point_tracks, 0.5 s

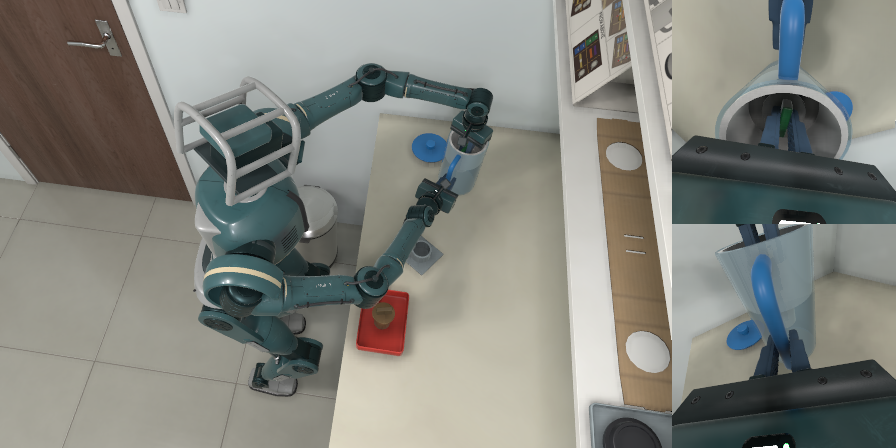R 340 -133 1741, 51 -54 67, 84 46 -27, 16. L 389 -223 1737, 1 50 86, -74 -58 34, 12. Base. Camera 1548, 0 -51 -86
0: (432.1, 199.2, 1.660)
1: (442.6, 176.3, 1.746)
2: (453.3, 181.6, 1.736)
10: (472.4, 122.9, 1.633)
11: (460.1, 146.1, 1.742)
12: (468.7, 151.8, 1.731)
base: (0.000, 0.000, 0.000)

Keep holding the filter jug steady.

0: (432.2, 199.2, 1.661)
1: (445.0, 177.5, 1.744)
2: (450.9, 180.4, 1.739)
10: (472.3, 122.8, 1.634)
11: (464.9, 146.4, 1.742)
12: (463.6, 151.5, 1.733)
